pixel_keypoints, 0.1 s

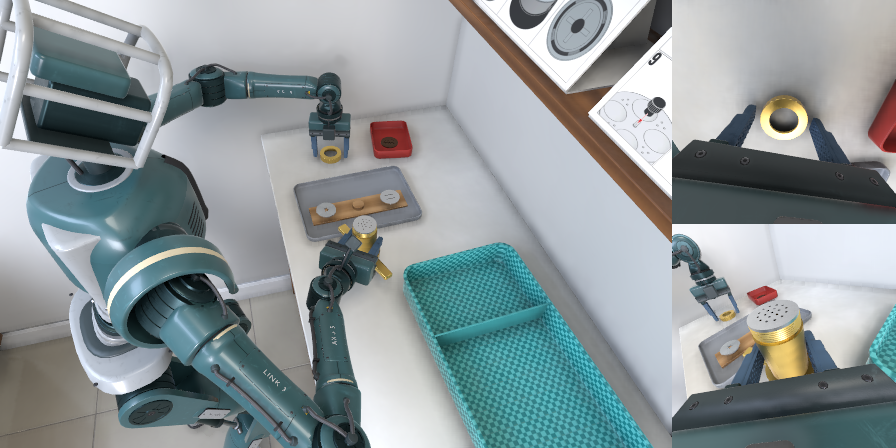R 64 32 1050, 41 -49 77, 91 30 -30, 53. L -15 -204 1361, 1 66 75, 100 4 -5, 76. Base. Camera 902, -2 -66 -75

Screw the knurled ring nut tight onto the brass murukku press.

R506566499515513497541526500 L492340499511393499475391500 B500500500
